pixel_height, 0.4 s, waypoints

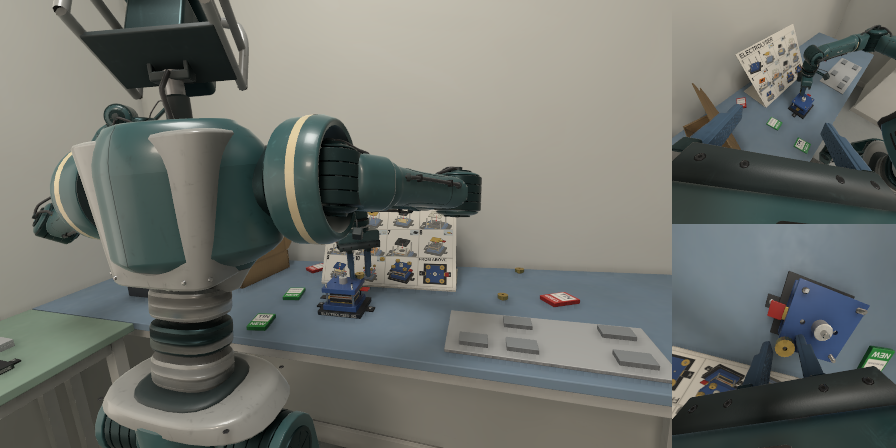R 39 329 904, 0 100 0, -98 0 -20, 33. L -344 -9 914, 80 56 21, 17 12 -98, 110. Base. Camera 419, -2 20 98, 100 8 0

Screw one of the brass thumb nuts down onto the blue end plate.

R359272090500495500500 B500500500
